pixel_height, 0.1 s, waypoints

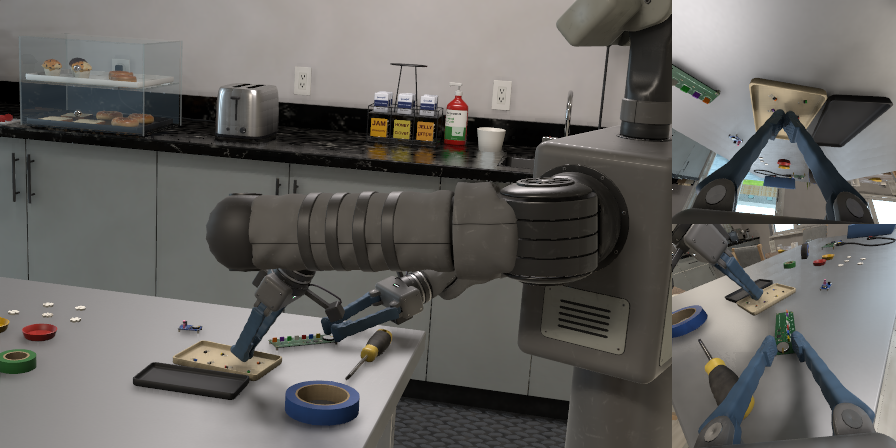R 27 590 1731, -84 33 -42, -45 0 89, 24. L -126 585 1579, -46 87 20, -40 0 -92, 0. Camera 615, 1 22 97, 100 -5 0

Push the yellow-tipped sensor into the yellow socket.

R335331017500501499500 L241346035502493496510
